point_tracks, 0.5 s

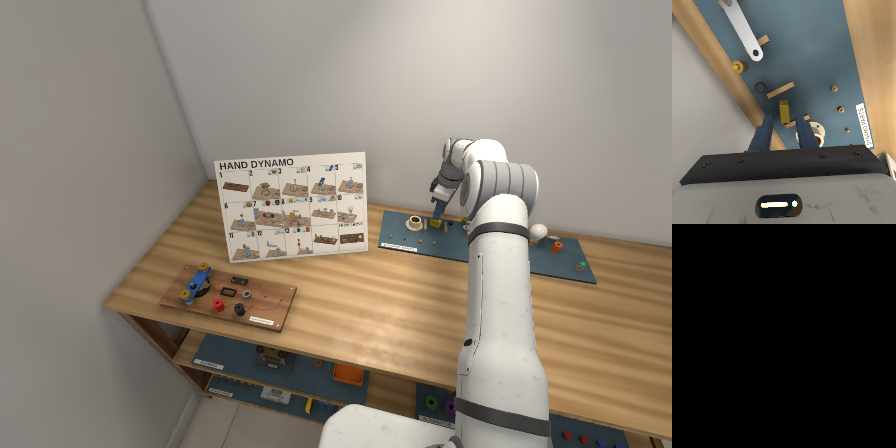R 331 -36 977, 0 71 70, -57 58 -59, 32. Base. Camera 730, 0 -71 -71
0: (447.6, 181.7, 0.893)
1: (440.8, 207.3, 0.993)
2: (434.8, 216.4, 0.962)
base: (0.000, 0.000, 0.000)

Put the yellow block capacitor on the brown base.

0: (445.4, 187.1, 0.906)
1: (438.7, 212.2, 1.004)
2: (433.2, 220.6, 0.976)
